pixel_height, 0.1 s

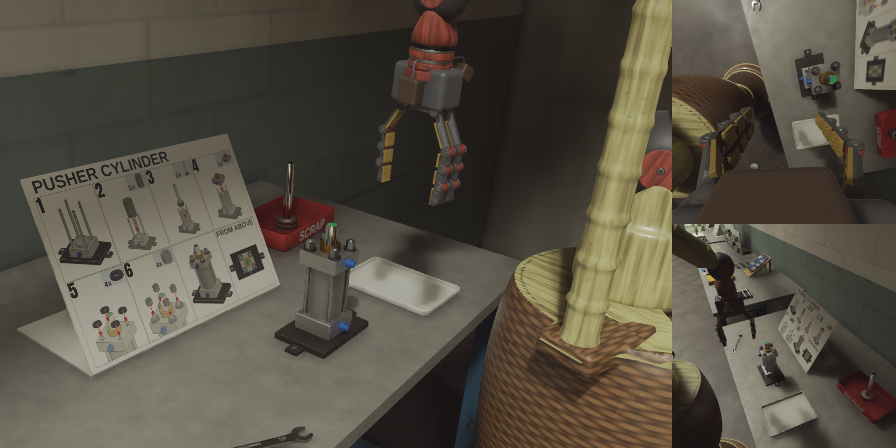R 147 350 1068, -1 100 0, -72 -1 70, 100. Base. Camera 641, 3 37 93, 100 -9 0

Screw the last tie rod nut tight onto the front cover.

done
